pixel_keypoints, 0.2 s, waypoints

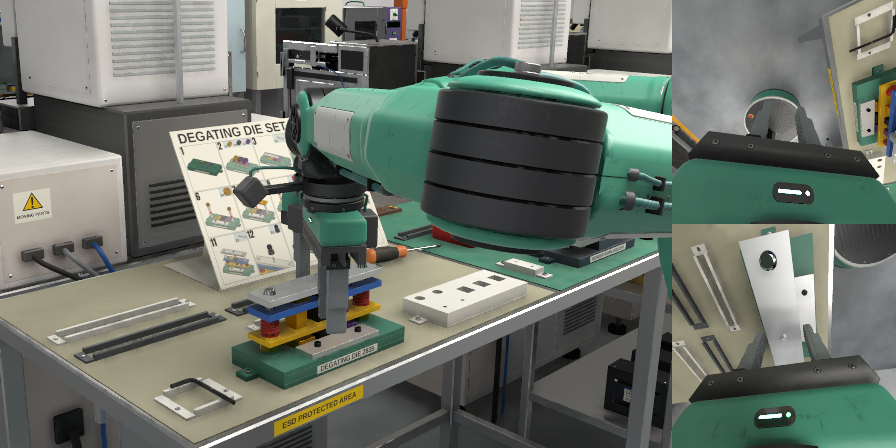R -26 77 1243, -1 96 27, 69 20 -70, 56. L -4 97 929, -1 96 27, -20 -26 94, 35. Base. Camera 522, 1 -96 -27

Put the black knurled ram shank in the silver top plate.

R485436499467548499502566499 L496472500 B500500500
